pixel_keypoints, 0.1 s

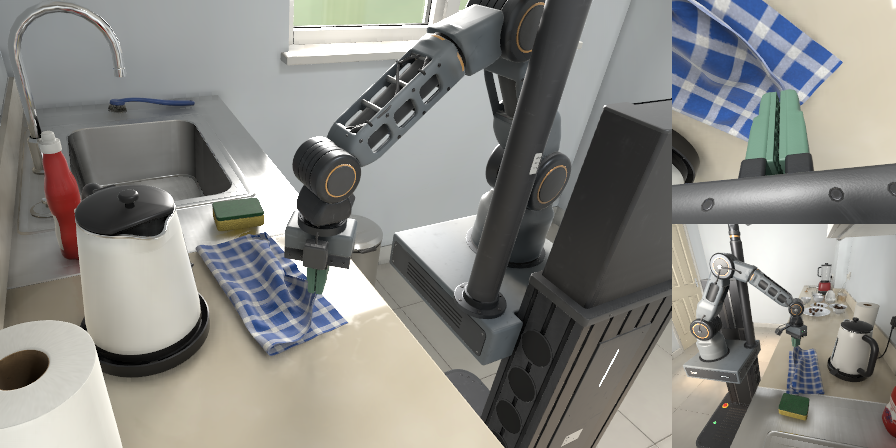R -28 86 761, -8 84 53, 98 16 -11, 1. Camera 557, 7 -84 -54

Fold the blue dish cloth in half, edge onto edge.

R498499509487594508498597508
